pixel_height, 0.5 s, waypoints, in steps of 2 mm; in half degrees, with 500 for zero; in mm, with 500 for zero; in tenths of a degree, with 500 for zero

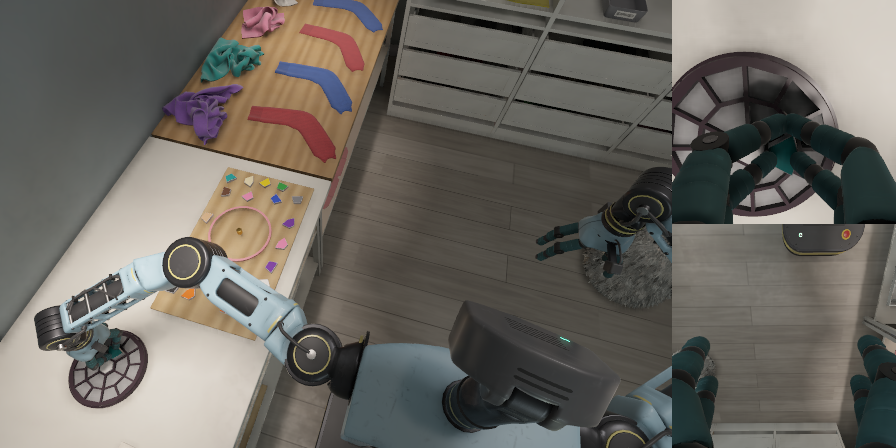R 504 700 338, 0 100 0, -96 0 28, 112, tips 19 -66 131, 19 66 131, -19 66 131, -19 -66 131. L -543 967 209, -10 99 5, 41 0 91, 0, tips 19 6 128, 19 -3 127, -19 -14 130, -19 13 131. Base. Camera 1791, 2 86 50, 100 -2 0

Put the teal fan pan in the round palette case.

R574255545500500500500 L105348408500500500500t500478485i500531474m500541467r500459468 B500500500
